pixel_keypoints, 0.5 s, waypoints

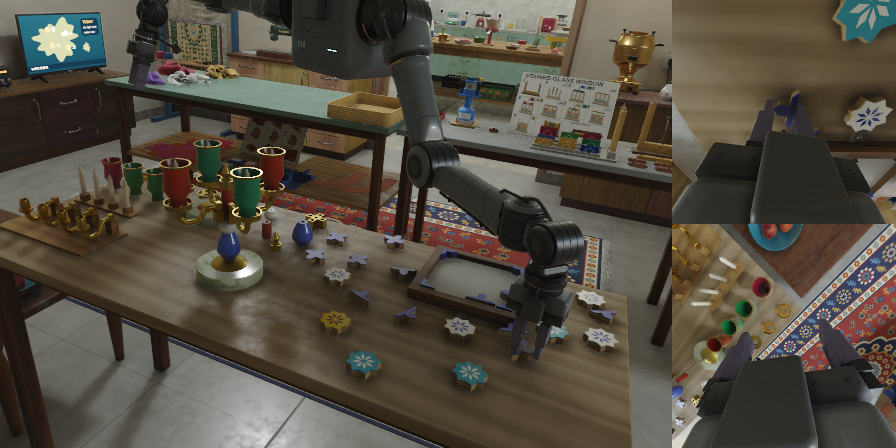R -597 -422 1562, -31 92 24, -47 -37 80, 94. L 346 219 941, -5 91 42, -80 -29 53, 29. Base. Camera 605, 6 -91 -42

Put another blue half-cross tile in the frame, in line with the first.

R310229499304293500298285500 L690548518668634503693641516 B500500500
